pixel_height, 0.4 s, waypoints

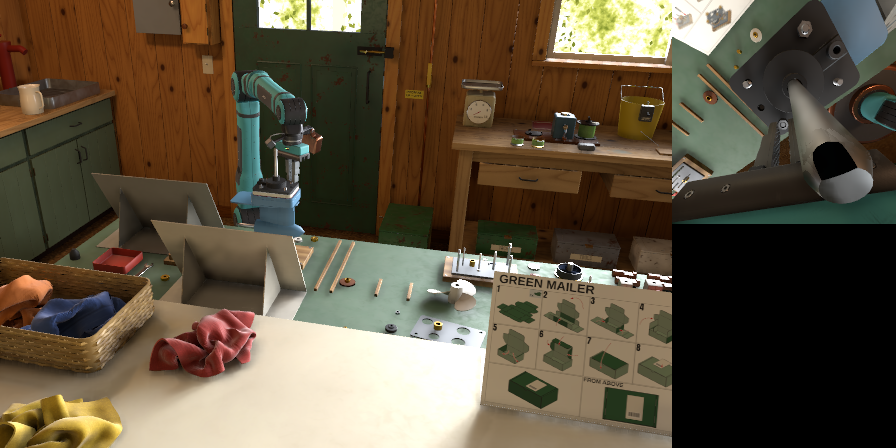R -131 682 1868, 0 100 -1, -77 0 64, 13. Base. Camera 967, 1 41 91, 100 -2 0

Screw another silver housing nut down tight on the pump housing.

R292177284500611500494 B500499500
